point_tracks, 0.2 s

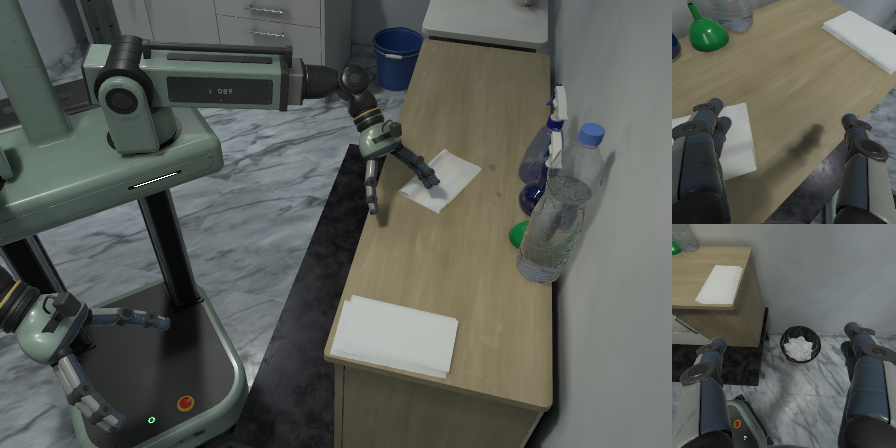R -258 187 724, 78 54 32, -18 68 -71, 126, tips 0 -75 146, 12 74 147, -12 74 147. L 136 -63 1136, 42 91 1, -83 40 -38, 126, tips 0 75 146, 12 -74 147, -12 -69 148. Camera 1749, 1 -70 -71
0: (47.3, 322.9, 0.685)
1: (157.8, 321.9, 0.775)
2: (108.9, 420.3, 0.672)
3: (0.000, -0.075, 0.146)
4: (0.012, 0.074, 0.147)
5: (-0.012, 0.074, 0.147)
10: (376.8, 138.2, 1.134)
11: (372.7, 205.9, 1.108)
12: (429.7, 178.7, 1.164)
13: (0.000, 0.075, 0.146)
14: (0.012, -0.074, 0.147)
15: (-0.012, -0.069, 0.148)

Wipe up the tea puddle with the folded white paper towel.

0: (47.2, 323.0, 0.685)
1: (157.8, 321.9, 0.775)
2: (108.9, 420.3, 0.672)
10: (375.0, 107.0, 1.125)
11: (370.8, 174.4, 1.099)
12: (428.2, 148.8, 1.155)
15: (-0.012, -0.074, 0.147)
